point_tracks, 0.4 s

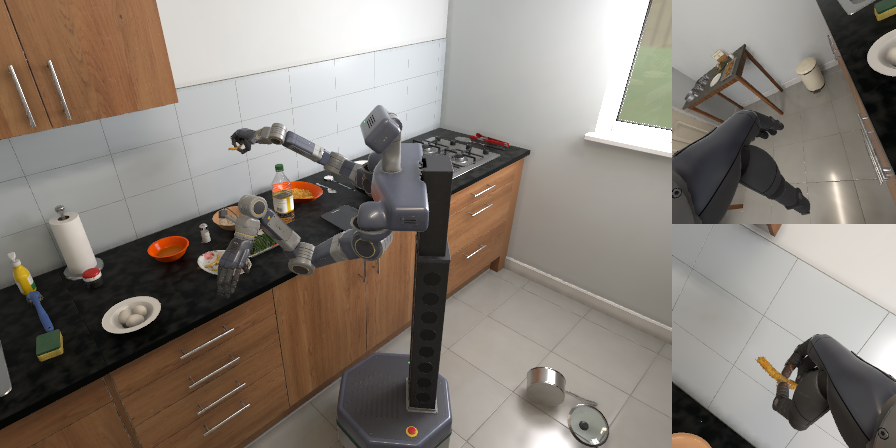R -430 -323 1867, -54 57 62, -67 -74 10, 0, tips 17 35 106, 19 54 108, 7 44 64, -10 42 57, -21 41 52. L -310 173 1321, 3 86 52, 48 -47 74, 96, tips 15 12 123, 21 -106 124, 4 -106 125, -13 -107 122, -28 -104 102. Base. Camera 982, -4 -87 -50
0: (247.0, 128.5, 1.793)
1: (236.9, 149.8, 1.866)
2: (233.9, 146.5, 1.868)
3: (0.017, 0.035, 0.106)
4: (0.019, 0.054, 0.108)
5: (0.007, 0.044, 0.064)
6: (-0.010, 0.042, 0.057)
7: (-0.021, 0.041, 0.052)
10: (227.2, 247.2, 1.259)
11: (245.4, 269.3, 1.364)
12: (220.5, 290.7, 1.278)
13: (0.015, 0.012, 0.123)
14: (0.021, -0.106, 0.124)
15: (0.004, -0.106, 0.125)
16: (-0.013, -0.107, 0.122)
17: (-0.028, -0.104, 0.102)
base: (0.000, 0.000, 0.000)

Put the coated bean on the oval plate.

0: (238.8, 138.8, 1.727)
1: (227.3, 161.4, 1.790)
2: (224.0, 158.0, 1.792)
3: (0.018, 0.039, 0.104)
4: (0.019, 0.051, 0.106)
5: (0.007, 0.045, 0.064)
6: (-0.011, 0.042, 0.057)
10: (227.2, 247.2, 1.258)
11: (245.5, 269.3, 1.363)
12: (220.5, 290.7, 1.277)
